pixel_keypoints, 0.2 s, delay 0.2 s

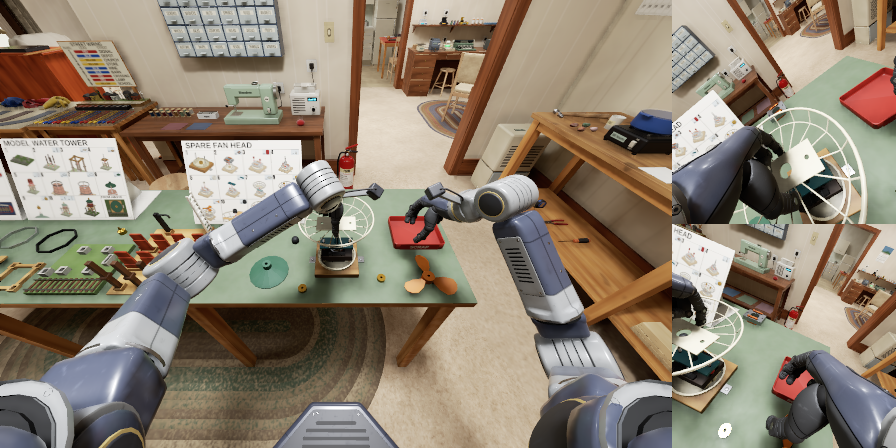R 207 12 593, -30 67 68, 0 -71 71, 53, tips 15 13 124, 23 81 126, 6 81 125, -10 40 66, -22 39 60. L 0 -1 617, 6 71 71, 0 71 -71, 33, tips 15 -14 124, 16 -79 125, 6 -45 63, -10 -42 56, -22 -42 51. Base. Head 0 45. Camera 608, -1 -71 -71

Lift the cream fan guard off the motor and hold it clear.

R603454502580523497572489506t500500500i500500500m500499499r500500500l500500500 L484447475488509487489494470t501486498i501515498m500500500r500500500l500500500 B500500500 E499500
